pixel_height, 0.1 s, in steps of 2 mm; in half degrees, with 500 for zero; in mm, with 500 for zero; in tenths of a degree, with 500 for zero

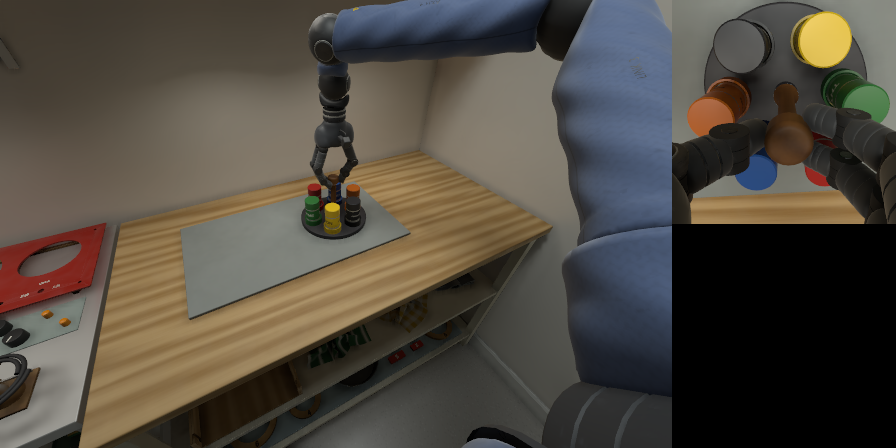R -6 410 709, -1 100 0, -94 -1 -34, 22, tips 0 -22 175, 15 23 178, -15 23 178. Base. Camera 1434, 0 64 77, 100 0 0

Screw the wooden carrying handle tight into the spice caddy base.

R333177513500548500486t500522490i500482493m500481493 B500500500
